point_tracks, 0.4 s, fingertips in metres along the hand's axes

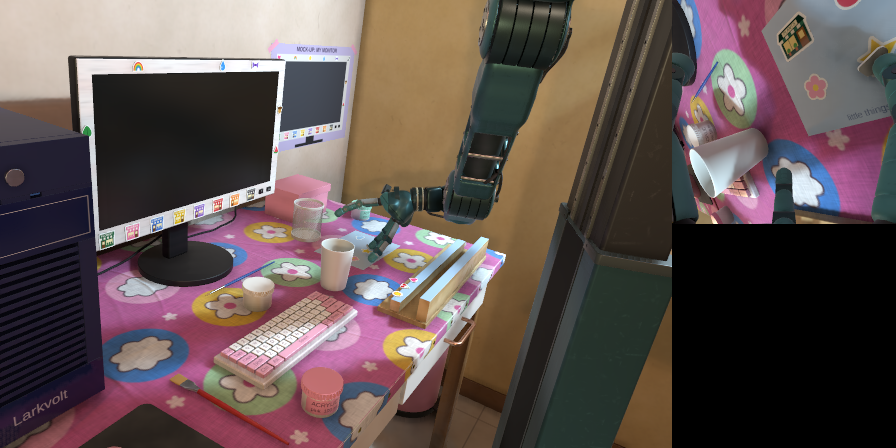R 65 35 1273, -75 64 16, 66 75 7, 148, tips 0 -84 152, 73 42 152, -73 42 153. Base. Camera 548, 11 -93 -36
0: (398.2, 205.6, 1.254)
1: (339.0, 211.6, 1.268)
2: (383.2, 261.9, 1.279)
3 thumb: (0.000, -0.084, 0.152)
4 index: (0.073, 0.042, 0.152)
5 middle: (-0.073, 0.042, 0.153)
base: (0.000, 0.000, 0.000)

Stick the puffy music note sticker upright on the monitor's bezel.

0: (390.7, 194.6, 1.255)
1: (333.5, 209.2, 1.274)
2: (384.4, 253.5, 1.264)
4 index: (0.073, 0.043, 0.152)
